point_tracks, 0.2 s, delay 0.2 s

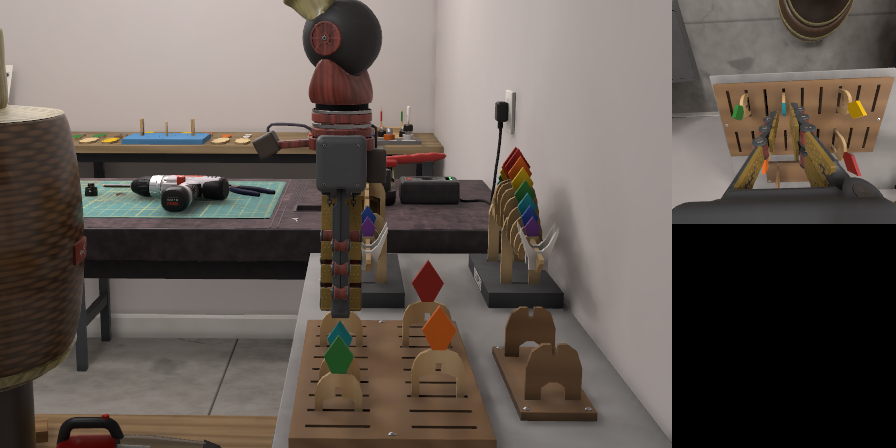R 5 79 1082, -1 98 19, 2 -19 98, 18. Camera 382, 0 -98 -19
0: (340.5, 186.6, 1.059)
1: (339.6, 300.0, 1.064)
2: (340.0, 290.9, 1.101)

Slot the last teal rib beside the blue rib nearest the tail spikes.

0: (339.6, 206.1, 1.063)
1: (338.7, 319.0, 1.067)
2: (339.1, 309.3, 1.105)
